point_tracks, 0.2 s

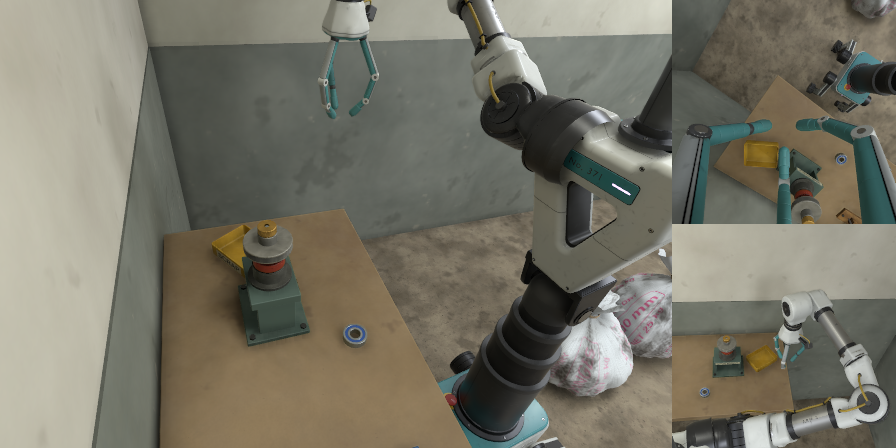R 9 -236 817, -6 77 63, 41 60 -69, 36, tips 0 -25 198, 21 12 198, -21 12 198. Camera 648, 6 -77 -63
0: (343.2, 47.8, 0.740)
1: (333.5, 103.6, 0.836)
2: (345.0, 114.5, 0.797)
3: (0.000, -0.025, 0.198)
4: (0.021, 0.012, 0.198)
5: (-0.021, 0.012, 0.198)

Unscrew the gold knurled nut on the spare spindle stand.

0: (341.9, 48.0, 0.745)
1: (333.6, 105.2, 0.835)
2: (341.9, 113.1, 0.805)
3: (0.000, -0.023, 0.198)
4: (0.018, 0.010, 0.197)
5: (-0.018, 0.010, 0.197)
